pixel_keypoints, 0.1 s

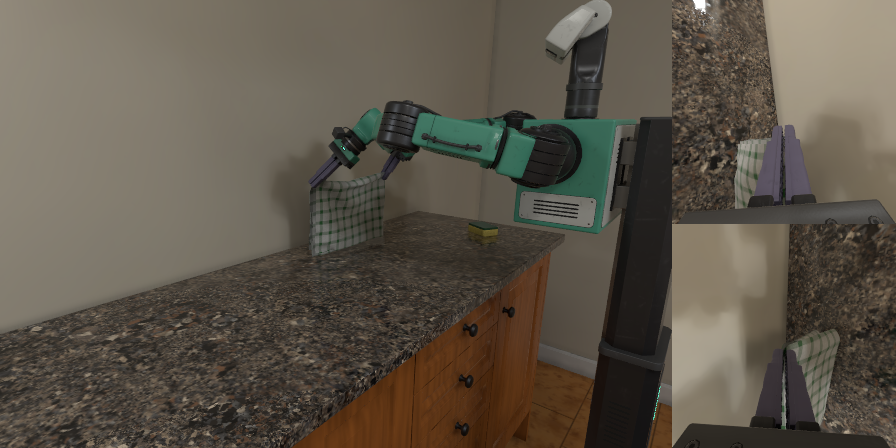R 161 -164 1407, -39 64 66, 54 74 -40, 3. L -61 -117 1184, -71 66 26, -55 -74 39, 2. Camera 405, 0 -97 -24

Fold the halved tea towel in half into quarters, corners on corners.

R561386511541422508543426511 L508392504474432500478437503
